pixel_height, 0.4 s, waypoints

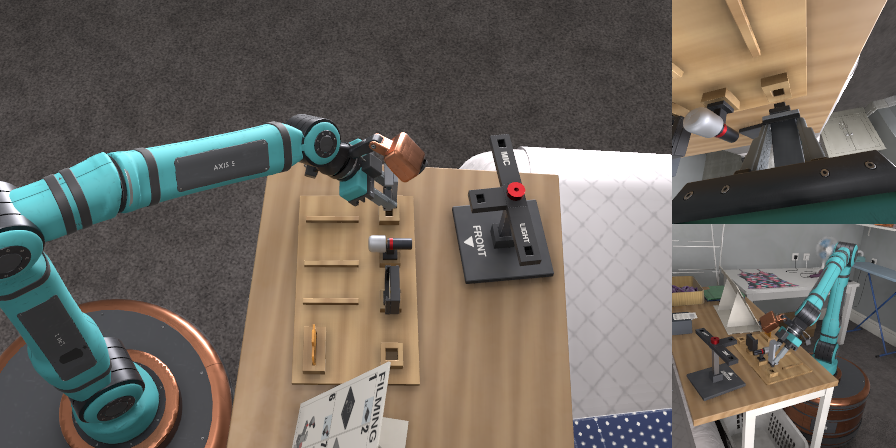R 71 1391 894, 64 77 -1, 2 0 100, 35. Camera 1482, -2 86 51, 100 2 0

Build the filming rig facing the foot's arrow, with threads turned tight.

R423164222500493500490
